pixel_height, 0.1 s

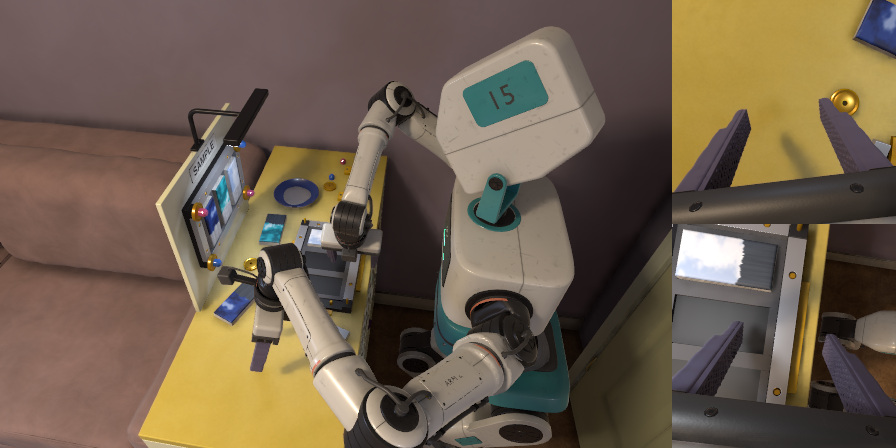R 40 832 737, 6 91 40, 99 1 -17, 87. L -157 801 478, -25 97 -1, -2 0 100, 75. Base. Camera 884, 0 69 72, 100 0 0

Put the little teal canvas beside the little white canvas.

R344248072497499501500 L258345082 B500500500
